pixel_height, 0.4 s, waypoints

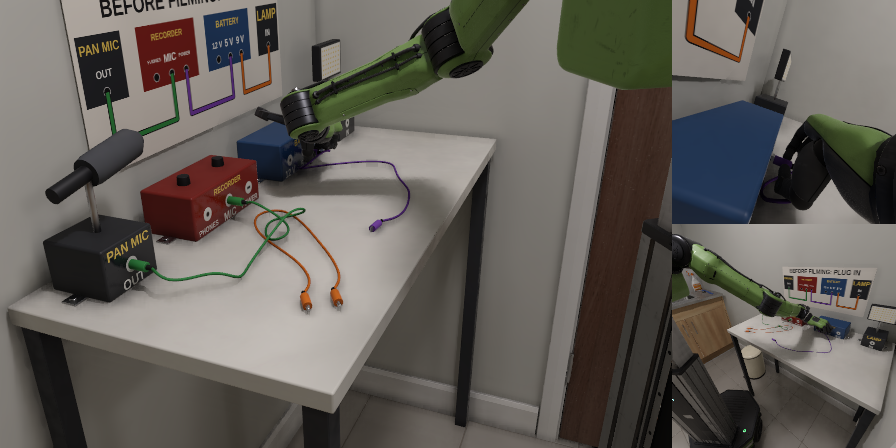R -51 393 1220, -11 89 44, 44 -35 82, 0, tips 17 37 106, 18 58 108, 7 45 63, -10 43 56. Base. Camera 419, -1 41 91, 100 2 0

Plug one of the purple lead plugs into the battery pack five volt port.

R311155026499501501500t502516491i503485491m500500500r500500500 B500500500
